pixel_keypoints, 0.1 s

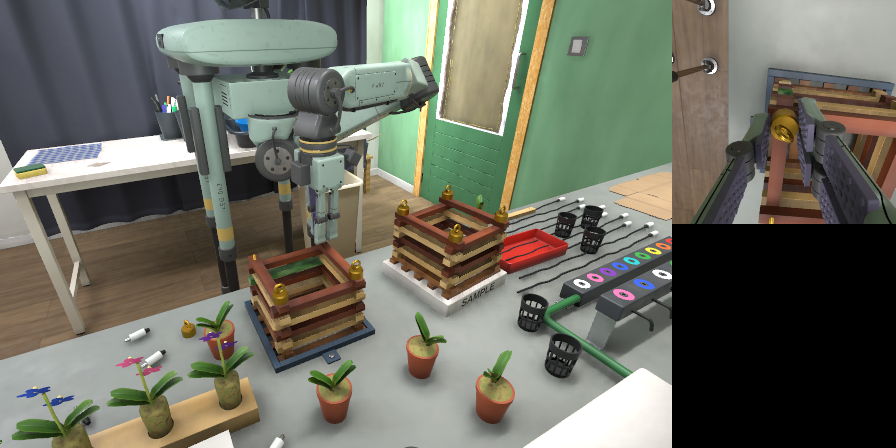R -28 9 699, 1 89 46, 56 38 -74, 22. Base. Camera 471, -1 -89 -46

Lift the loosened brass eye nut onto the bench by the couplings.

R482414500478500497489511503 B500500500
